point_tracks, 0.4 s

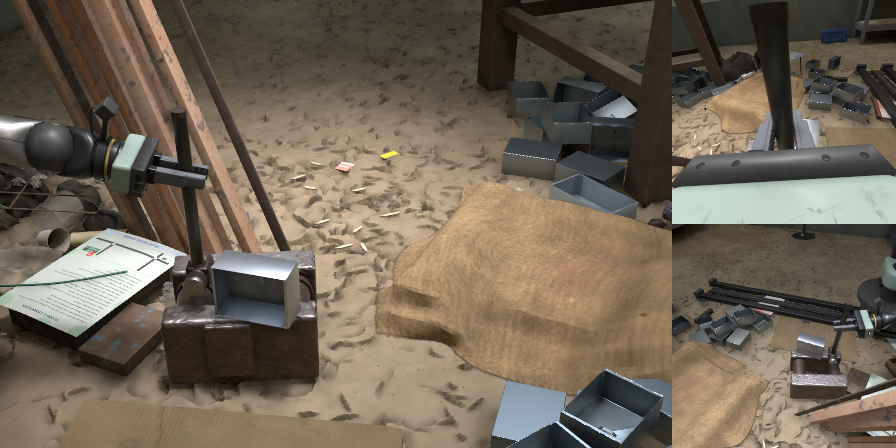R -209 -72 1307, 98 18 9, -2 51 -86, 21. Base. Camera 951, -2 -86 -51
0: (118.8, 160.4, 1.297)
1: (199.9, 169.2, 1.325)
2: (195.6, 181.9, 1.289)
base: (0.000, 0.000, 0.000)

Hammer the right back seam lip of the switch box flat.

0: (144.2, 147.8, 1.329)
1: (221.1, 153.4, 1.368)
2: (222.0, 158.9, 1.351)
